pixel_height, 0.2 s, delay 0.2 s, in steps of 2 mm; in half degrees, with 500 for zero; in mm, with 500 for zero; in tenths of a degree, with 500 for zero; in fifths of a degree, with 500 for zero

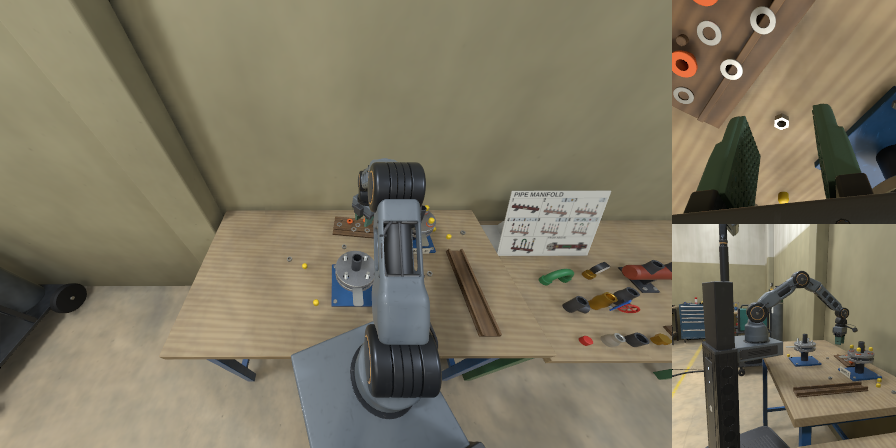R 112 656 622, -1 100 -1, 66 0 -75, 39. Base. Head -21 48. Camera 1610, 0 74 67, 100 0 0

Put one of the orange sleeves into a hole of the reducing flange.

R364215449501502500500
